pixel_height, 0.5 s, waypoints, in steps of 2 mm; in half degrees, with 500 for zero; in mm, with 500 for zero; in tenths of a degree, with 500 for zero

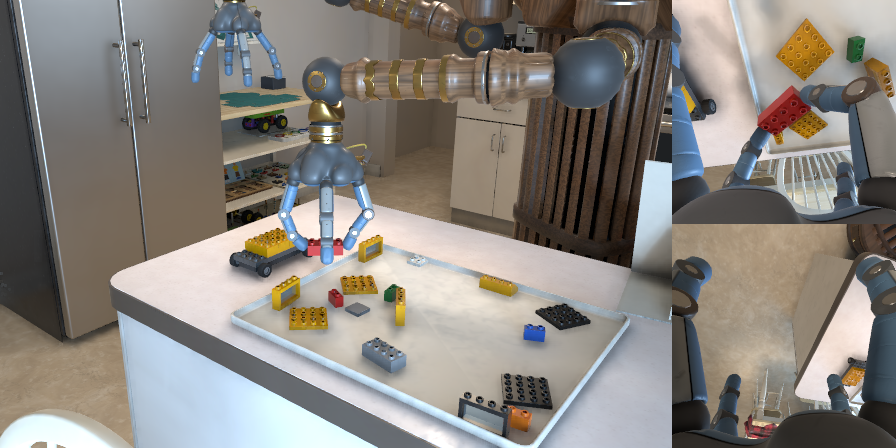R -256 207 1682, 0 100 0, 37 0 -93, 195, tips 0 -110 179, 109 0 179, 0 109 179, -109 0 179. L -15 424 1062, 0 99 -13, 100 0 3, 60, tips 0 39 179, 132 0 168, 0 -40 179, -131 0 168. Base. Camera 1439, 0 35 94, 100 -1 0

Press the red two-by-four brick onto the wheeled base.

R237074616r500500500 L300214506500564500485t500497499i500500500m500506498r500500500 B500500500
